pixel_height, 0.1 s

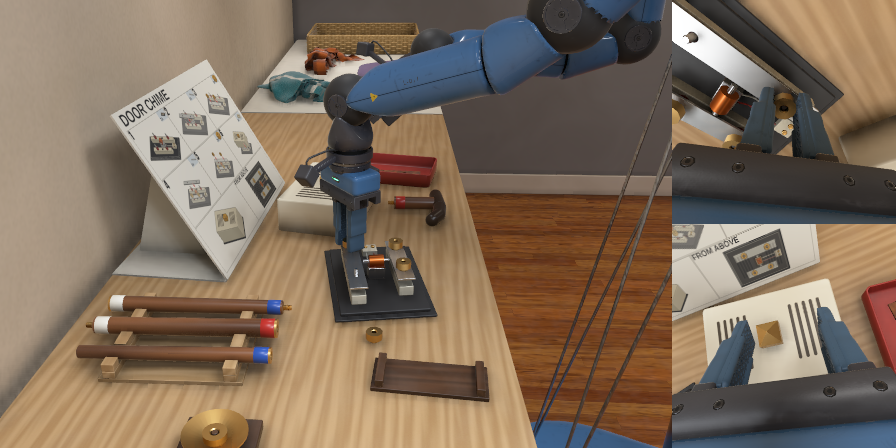R 13 355 1168, -66 71 25, 35 0 94, 62. L 16 453 915, 0 100 0, -55 0 83, 21. Base. Camera 509, -1 42 91, 100 1 0

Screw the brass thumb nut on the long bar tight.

R345131154 L349239055500547500479 B500500500
